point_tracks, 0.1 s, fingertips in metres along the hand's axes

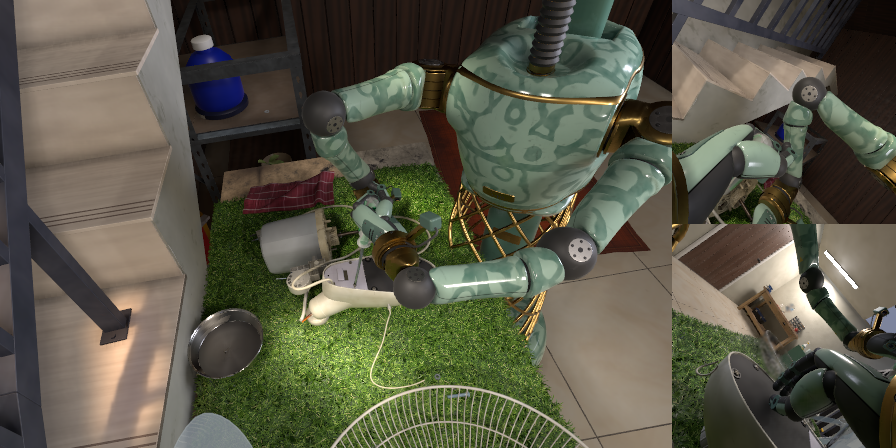R 127 85 805, 15 96 25, 36 18 -92, 5, tips 13 32 103, 18 50 105, 4 50 105. L 79 -54 680, 37 -60 71, 93 25 -28, 0, tips 30 -57 88, 16 -31 53, 5 -32 51. Camera 740, -10 -70 -71
0: (391.6, 207.7, 0.776)
1: (395.4, 264.0, 0.817)
2: (401.7, 267.5, 0.794)
3 thumb: (0.013, 0.032, 0.103)
4 index: (0.018, 0.050, 0.105)
5 middle: (0.004, 0.050, 0.105)
10: (358.6, 235.4, 0.595)
11: (387.7, 192.6, 0.677)
12: (376.3, 189.9, 0.683)
13 thumb: (0.030, -0.057, 0.088)
14 index: (0.016, -0.031, 0.053)
15 middle: (0.005, -0.032, 0.051)

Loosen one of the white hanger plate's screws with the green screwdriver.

0: (391.1, 210.4, 0.779)
1: (391.2, 264.2, 0.834)
2: (404.5, 271.9, 0.785)
3 thumb: (0.010, 0.004, 0.106)
4 index: (0.018, 0.049, 0.105)
10: (358.6, 238.2, 0.598)
11: (387.3, 194.8, 0.680)
12: (375.9, 192.2, 0.686)
13 thumb: (0.028, -0.061, 0.085)
14 index: (0.016, -0.034, 0.049)
15 middle: (0.005, -0.034, 0.047)
